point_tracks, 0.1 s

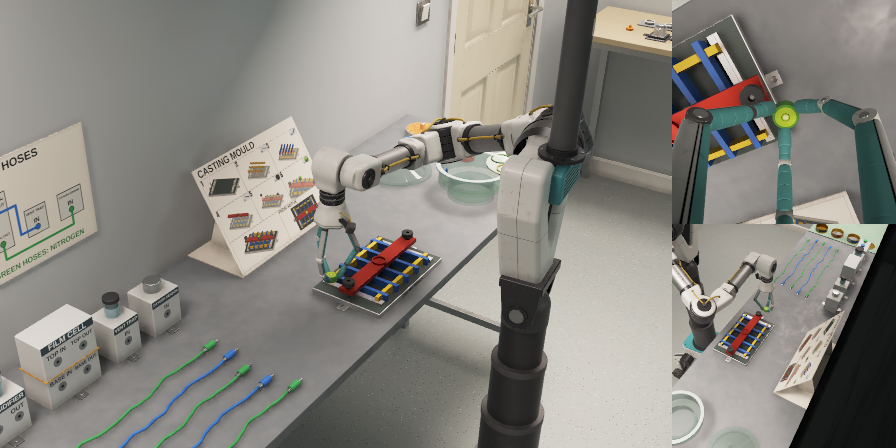R -10 120 2179, 0 86 51, -100 1 -2, 24, tips 0 -16 200, 17 10 201, -16 11 201. Base. Camera 1298, 0 -86 -51
0: (331.1, 230.2, 2.118)
1: (340.1, 272.9, 2.180)
2: (322.0, 273.0, 2.179)
3: (0.000, -0.016, 0.200)
4: (0.017, 0.010, 0.201)
5: (-0.016, 0.011, 0.201)
base: (0.000, 0.000, 0.000)

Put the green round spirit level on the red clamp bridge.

0: (349.5, 215.3, 2.149)
1: (355.0, 257.8, 2.210)
2: (343.2, 257.9, 2.209)
3: (0.000, -0.002, 0.196)
4: (-0.002, -0.001, 0.194)
5: (0.002, -0.001, 0.194)
